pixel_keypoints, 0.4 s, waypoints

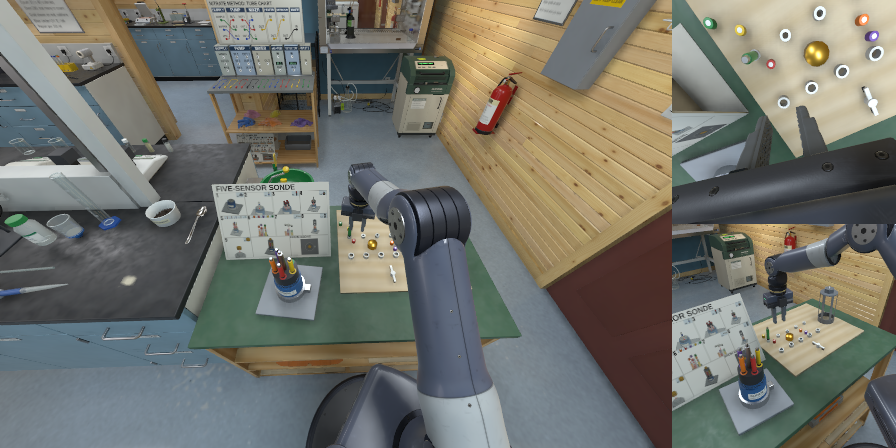R 76 11 808, 0 67 75, 98 14 -13, 30. Base. Head 33 49. Camera 774, 0 -66 -75

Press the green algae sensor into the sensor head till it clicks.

R515458597506493582522492591 B500500500 E499500
